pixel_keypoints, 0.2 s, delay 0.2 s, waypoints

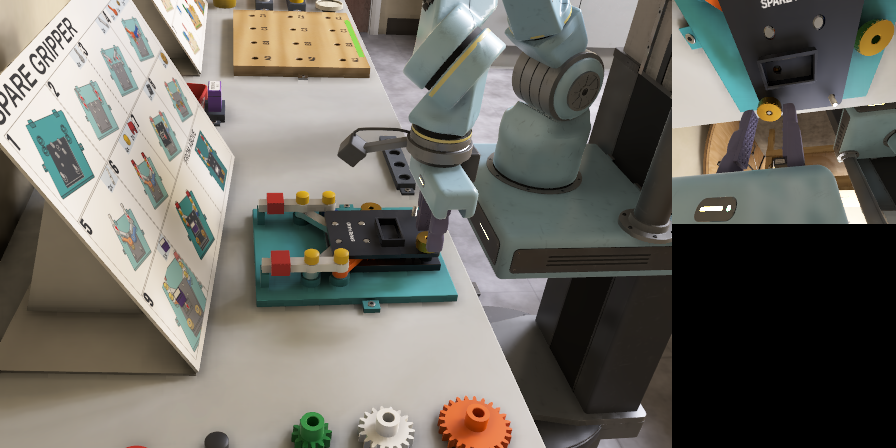R 102 -2 791, -7 83 55, -17 -56 81, 31. Camera 1337, 7 -83 -55

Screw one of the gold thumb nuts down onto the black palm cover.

R603363502594518510581491494
